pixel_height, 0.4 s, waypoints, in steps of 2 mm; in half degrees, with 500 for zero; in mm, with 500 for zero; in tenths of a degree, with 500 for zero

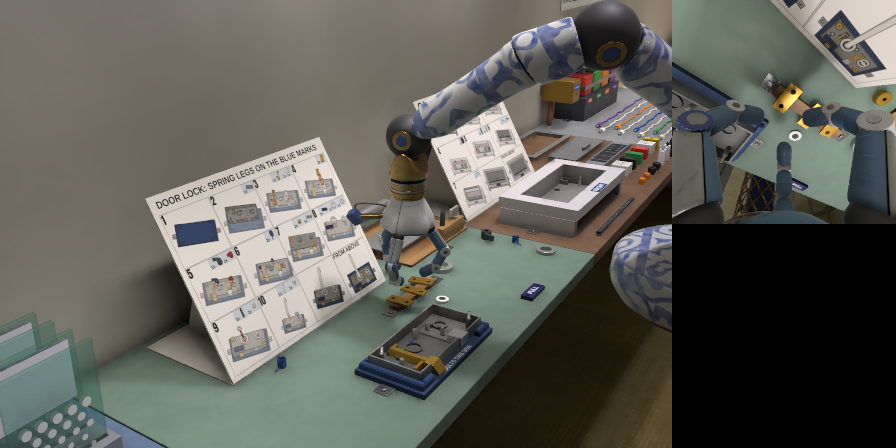R 112 544 1145, 0 100 0, 46 0 89, 45, tips 0 -32 134, 26 15 132, -26 15 133. Base. Camera 1426, -1 36 93, 100 2 0

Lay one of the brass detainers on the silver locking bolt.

R403279435500515500501t500501498i501500501m499501500 B500500500
